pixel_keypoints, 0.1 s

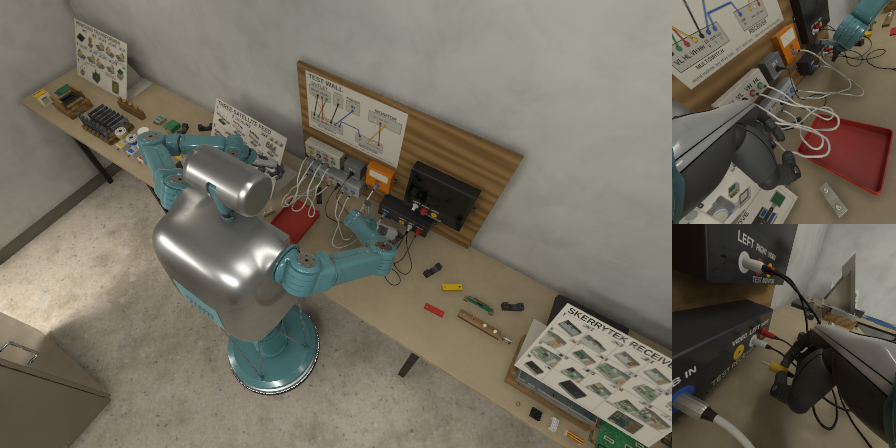R 243 48 1597, 40 22 89, 82 34 -46, 0, tips 18 35 106, 19 56 108, 7 45 62. L -259 -174 1573, 10 72 68, -91 34 -23, 10, tips 17 -29 107, 18 -65 108, 6 -43 74. Base. Camera 1418, 1 -54 -84

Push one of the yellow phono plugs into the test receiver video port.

R551503506558511504560513506t501509495i501491495m500500500 L430399500434436501439435499t500501500i500499500m500500499 B500500500
